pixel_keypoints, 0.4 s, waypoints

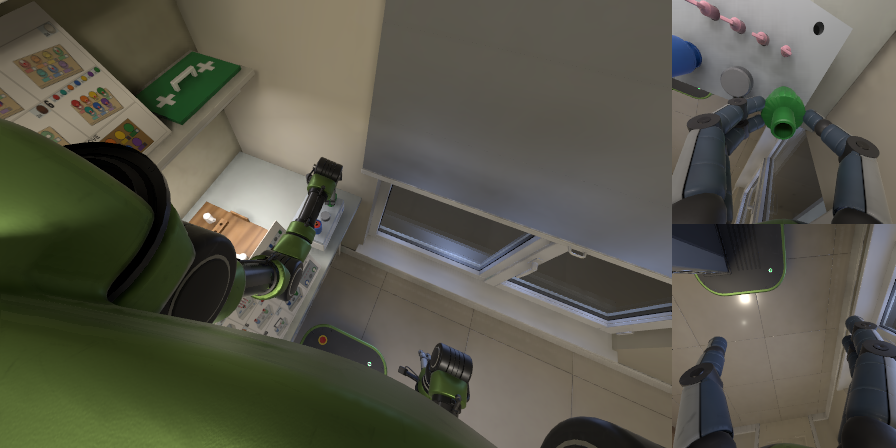R 250 475 791, 5 38 92, 42 -85 33, 126, tips 0 -75 146, 12 74 147, -12 74 147. L -21 -114 1014, 0 47 88, 6 -88 47, 41, tips 0 30 145, 12 -28 146, -12 -28 146. Base. Head 25 62. Camera 991, 0 -47 -88

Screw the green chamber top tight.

R591741500572767500587693500i500500500m500500500 L493426499494449496493463503t500495499i500504499m500504499 B500500500 E500500
